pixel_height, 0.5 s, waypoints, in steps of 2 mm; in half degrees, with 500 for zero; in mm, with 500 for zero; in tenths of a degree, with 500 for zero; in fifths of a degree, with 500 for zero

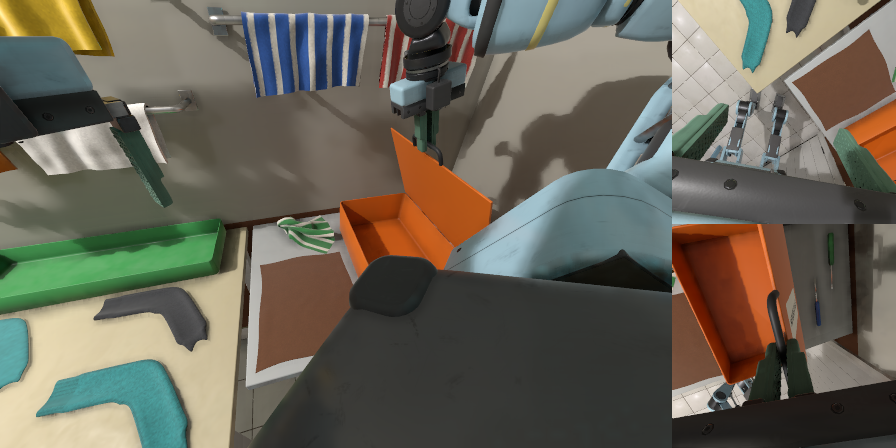R 180 164 444, 27 96 7, 93 -28 24, 8. L -213 122 143, 0 100 0, 58 0 81, 110. Base. Head -54 40. Camera 1299, 0 64 76, 100 0 0

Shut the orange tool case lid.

R401157554501500494498 L080224589 B500500500
